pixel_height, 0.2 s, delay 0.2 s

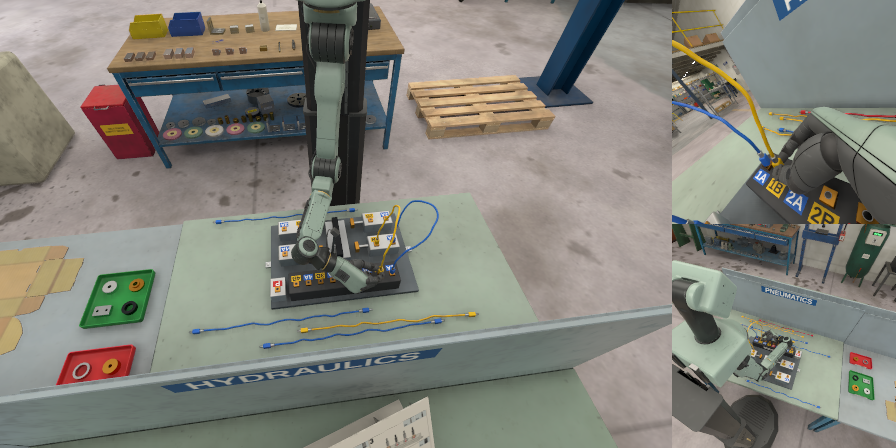R 133 928 525, 75 53 40, 45 3 -89, 0, tips 20 43 148, 22 69 150, 8 54 76, -14 52 67. Base. Camera 1033, -1 79 62, 100 1 0

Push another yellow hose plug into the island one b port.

R377272091500500501500t505537483i508463480m500500500r500500500 B500500500
